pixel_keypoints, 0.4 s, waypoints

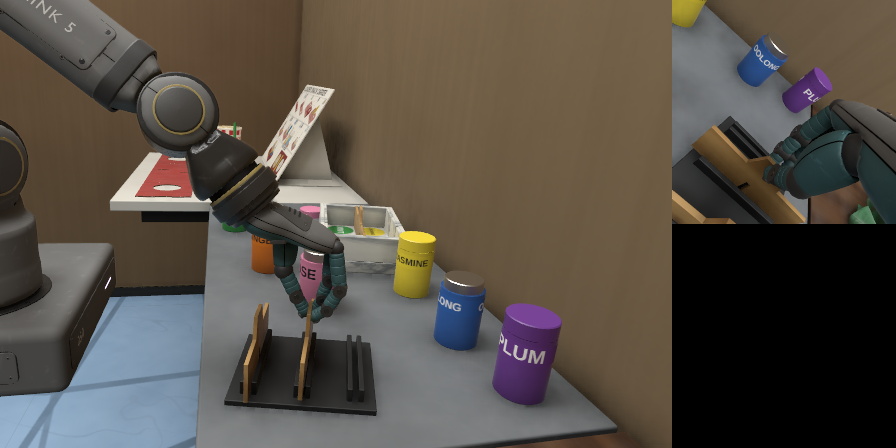R -26 82 480, 2 96 29, 100 -2 0, 0, tips 13 34 104, 17 44 105, 3 44 105. Base. Camera 293, 7 -95 -29

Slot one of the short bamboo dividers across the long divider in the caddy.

R477309468471501470491499477t503527486i499481490m502490495 B500500500
